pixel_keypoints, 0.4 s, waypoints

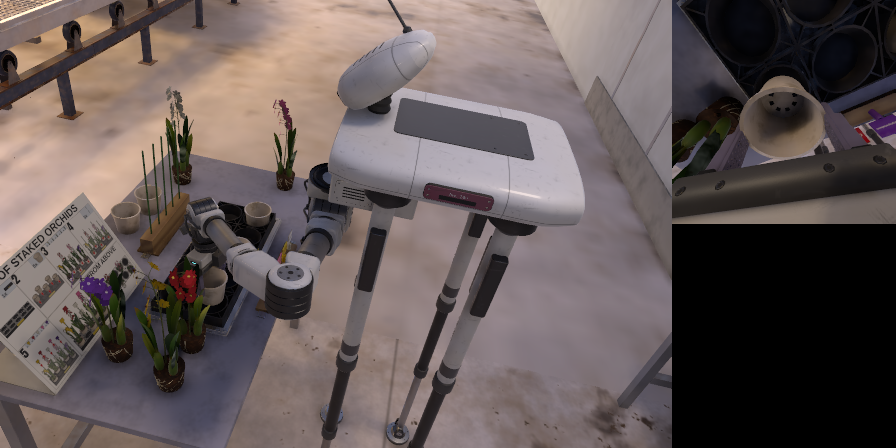R -333 154 1363, -5 81 58, 43 -51 74, 79. Base. Camera 1107, 13 -78 -61

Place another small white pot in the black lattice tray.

R372545513366612515387581510 B500500500
